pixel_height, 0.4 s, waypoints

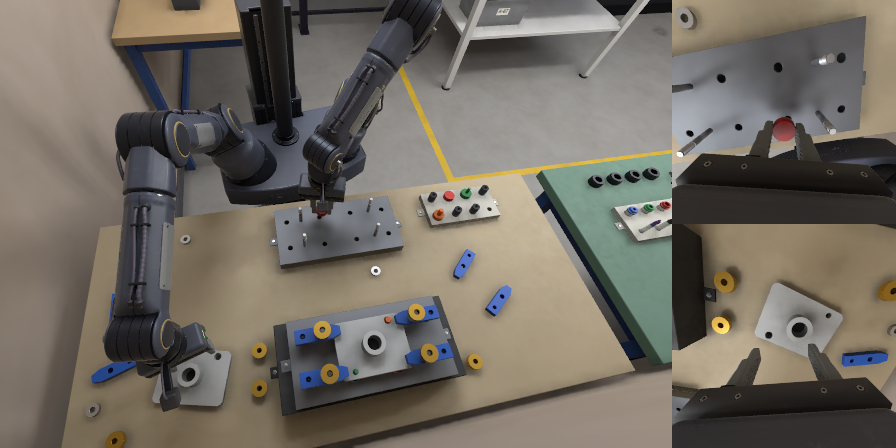R -254 733 98, 1 100 1, -89 1 -45, 68. L 4 755 480, 0 100 0, -100 0 7, 31. Base. Camera 833, 5 87 50, 100 -6 0

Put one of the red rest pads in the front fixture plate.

R183373064500499501500 L317210065500500500470 B500500500
